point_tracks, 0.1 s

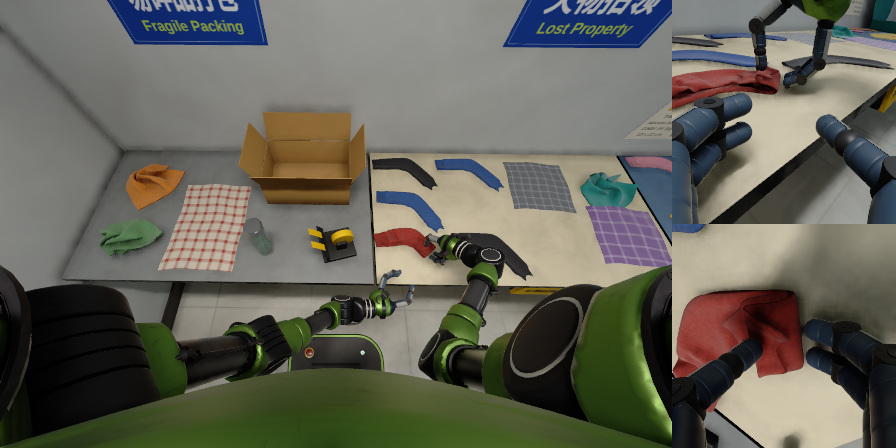R 350 96 983, -23 18 96, 57 82 -1, 30, tips 0 -24 145, 12 23 146, -12 23 146. L 232 196 915, 74 -55 39, 67 66 -34, 46, tips 0 32 145, 12 -31 147, -12 -31 146. Base. Head 0 62. Camera 1747, 0 -47 -88
0: (451.0, 246.1, 0.868)
1: (426.0, 243.5, 0.983)
2: (433.9, 254.8, 0.983)
3: (0.000, -0.024, 0.145)
4: (0.012, 0.023, 0.146)
5: (-0.012, 0.023, 0.146)
10: (379.2, 303.7, 0.868)
11: (410.2, 287.5, 0.904)
12: (395.6, 273.3, 0.926)
13: (0.000, 0.032, 0.145)
14: (0.012, -0.031, 0.147)
15: (-0.012, -0.031, 0.146)
base: (0.000, 0.000, 0.000)
head: (0.000, 1.084)

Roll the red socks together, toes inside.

0: (450.0, 247.1, 0.875)
1: (425.4, 244.4, 0.990)
2: (433.1, 255.5, 0.990)
3: (0.000, -0.025, 0.145)
4: (0.012, 0.024, 0.146)
10: (379.2, 303.7, 0.868)
11: (410.2, 287.5, 0.903)
12: (395.5, 273.3, 0.926)
head: (0.003, 1.083)
